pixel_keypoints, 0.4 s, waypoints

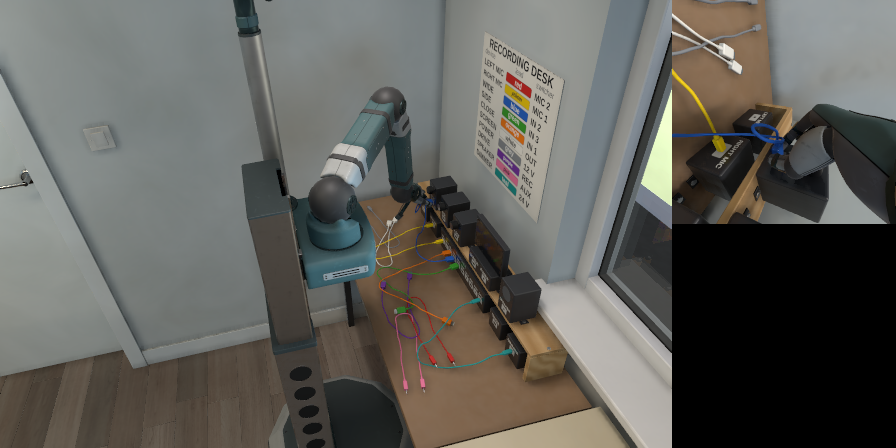R 340 -83 1847, 77 37 52, -25 -57 78, 4, tips 18 36 123, 15 64 126, 7 45 63. Base. Camera 1219, -9 -79 -60

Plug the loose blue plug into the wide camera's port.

R568445500593468498589461503t496491501i500503500m500497509
